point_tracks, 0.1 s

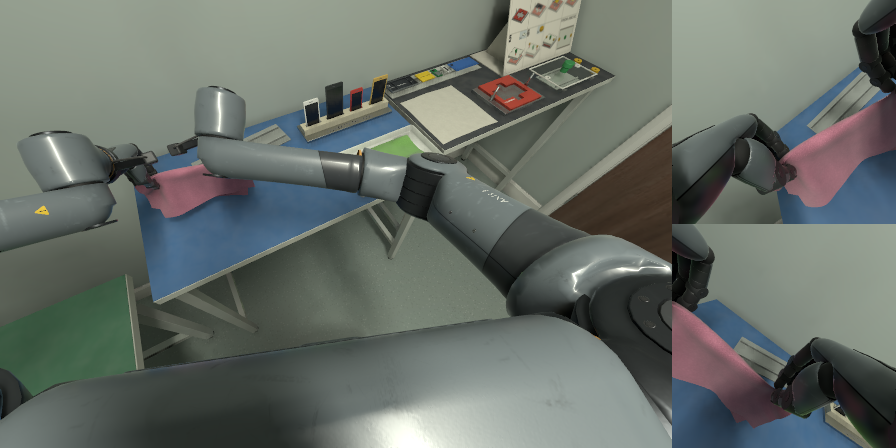R -254 -168 608, -5 43 90, -45 -81 36, 0, tips 21 38 124, 24 54 123, 6 49 119, -13 57 121. L -416 -95 567, -4 43 90, 45 81 -37, 0, tips 21 -39 123, 24 -55 123, 6 -49 120, -13 -57 121. Base. Camera 591, 0 -50 -86
0: (210.1, 112.7, 0.499)
1: (231.3, 156.6, 0.604)
2: (228.8, 150.7, 0.611)
3: (0.021, 0.038, 0.124)
4: (0.024, 0.054, 0.123)
5: (0.006, 0.049, 0.119)
6: (-0.013, 0.057, 0.121)
10: (109.4, 142.8, 0.458)
11: (151.4, 184.4, 0.563)
12: (149.8, 177.7, 0.570)
13: (0.021, -0.039, 0.123)
14: (0.024, -0.055, 0.123)
15: (0.006, -0.049, 0.120)
16: (-0.013, -0.057, 0.121)
base: (0.000, 0.000, 0.000)

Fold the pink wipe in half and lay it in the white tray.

0: (239.0, 107.1, 0.509)
1: (254.3, 150.0, 0.616)
2: (251.5, 144.1, 0.622)
3: (0.021, 0.043, 0.122)
4: (0.024, 0.049, 0.121)
10: (142.6, 135.6, 0.466)
11: (177.5, 176.5, 0.573)
12: (175.4, 169.9, 0.579)
13: (0.021, -0.044, 0.122)
14: (0.024, -0.049, 0.121)
base: (0.000, 0.000, -0.001)
